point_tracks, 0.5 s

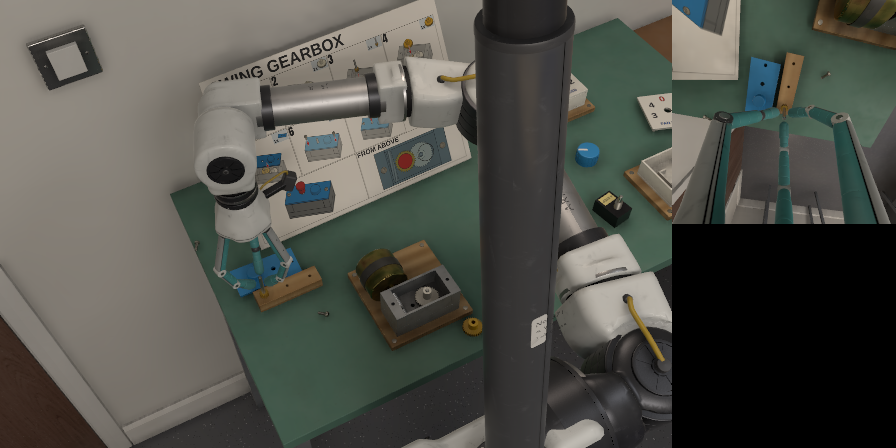R -119 83 1190, 7 61 79, 12 78 -61, 16, tips 0 -15 200, 12 7 199, -13 7 199. Base. Camera 1055, -7 -61 -79
0: (246.0, 230.0, 1.095)
1: (257.9, 266.7, 1.201)
2: (259.2, 285.9, 1.179)
3: (0.000, -0.015, 0.200)
4: (0.012, 0.007, 0.199)
5: (-0.013, 0.007, 0.199)
base: (0.000, 0.000, 0.000)

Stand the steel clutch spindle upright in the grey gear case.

0: (246.2, 231.1, 1.097)
1: (258.2, 269.8, 1.200)
2: (259.3, 284.5, 1.183)
3: (0.000, -0.009, 0.200)
4: (0.008, 0.005, 0.199)
5: (-0.009, 0.005, 0.199)
